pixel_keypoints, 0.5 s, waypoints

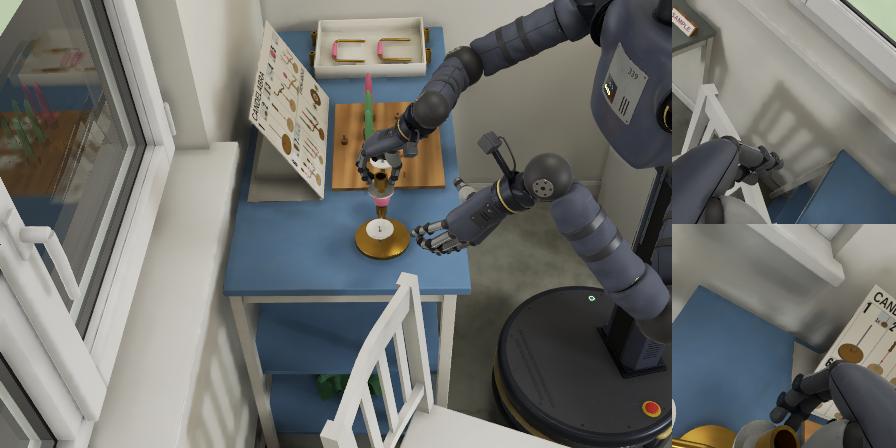R 96 -100 1673, 6 70 72, -95 -17 25, 31, tips 14 23 125, 24 69 125, 7 69 125, -10 42 56, -22 42 51. L 177 -26 1323, -36 -14 92, 61 -78 12, 96, tips 15 12 123, 21 -106 124, 4 -106 125, -13 -107 122, -28 -104 102. Base. Camera 1332, -6 -70 -72

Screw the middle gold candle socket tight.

R542367500553421511533440490t500499500i500502500m500503500r500499506l501498505 L637488500621437500581514500 B500500500
